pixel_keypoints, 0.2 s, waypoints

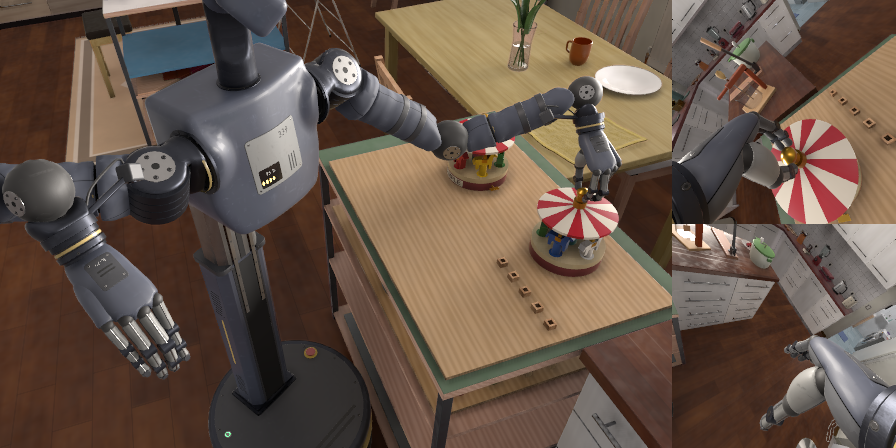R -240 141 720, 5 74 67, 76 40 -51, 96, tips 15 -12 123, 21 106 124, 4 106 125, -13 107 122, -28 104 102. L 575 -76 1282, 5 74 67, -27 -64 72, 27, tips 15 -25 125, 24 -66 126, 7 -67 125, -10 -43 56, -22 -42 51. Base. Camera 1903, -5 -74 -67

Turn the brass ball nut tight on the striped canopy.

R286566500290628500342695500 L759386499735442498757457501t500500500i500500500m500500500r500500500l500500500 B500500500
